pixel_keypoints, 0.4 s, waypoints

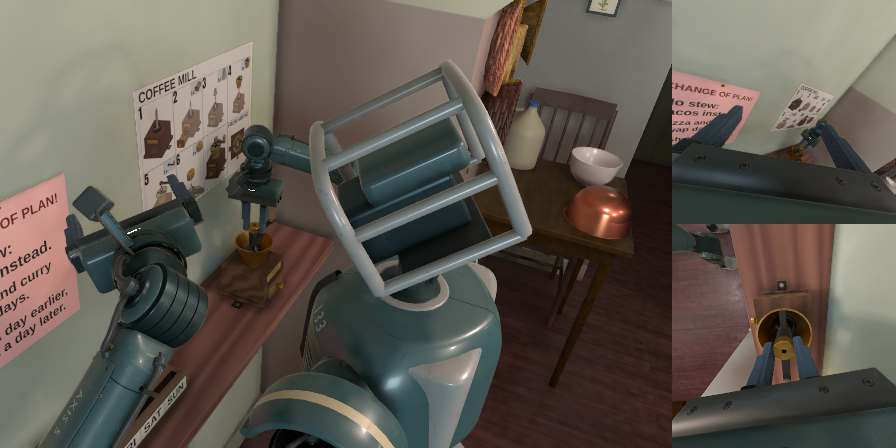R -187 4 1312, -10 84 53, -97 -20 13, 27. L -247 -22 672, -45 -46 77, 87 -40 27, 110. Base. Camera 901, 10 -84 -53

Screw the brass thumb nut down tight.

R420433500421507492415495508 L310547500 B500500500
